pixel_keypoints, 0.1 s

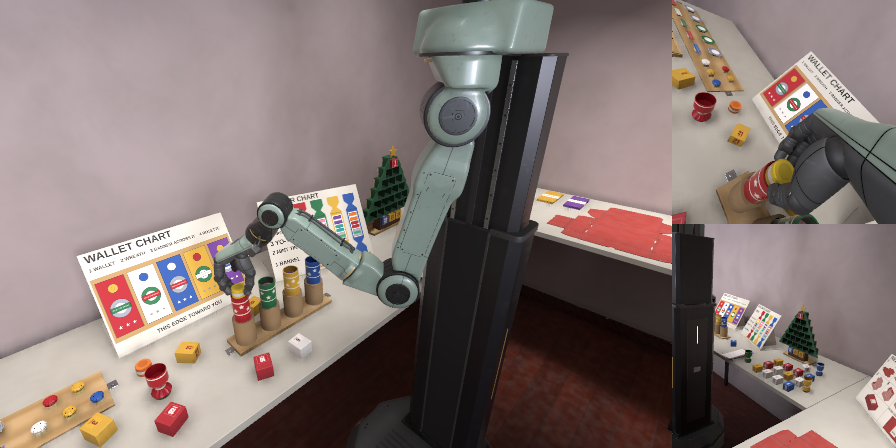R -262 171 935, 1 91 42, -96 -11 26, 31, tips 19 29 149, 30 79 150, 8 79 150, -13 52 68. Base. Camera 727, -2 -91 -42

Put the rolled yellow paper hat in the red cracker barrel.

R395535500411597499392592501t500499500i500501500m500501500r500500500
